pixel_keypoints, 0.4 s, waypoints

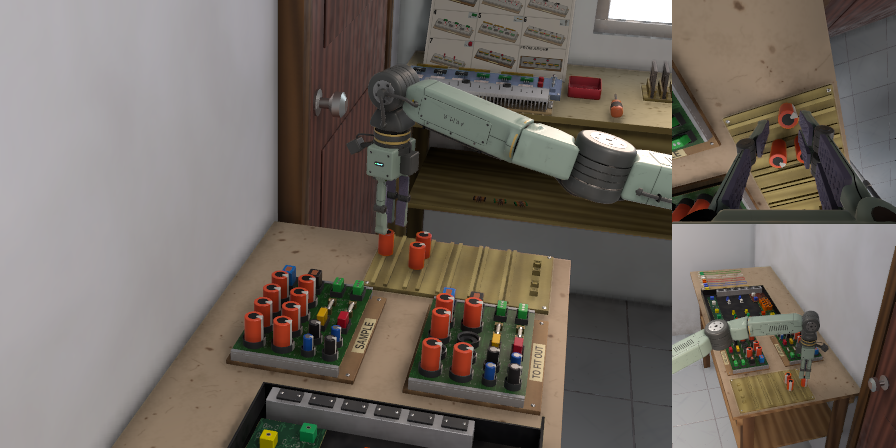R 94 -9 1715, -2 90 43, 53 -36 77, 38. Base. Camera 809, 3 -90 -43

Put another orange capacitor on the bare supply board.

R553397503542497504558481504 B500500500
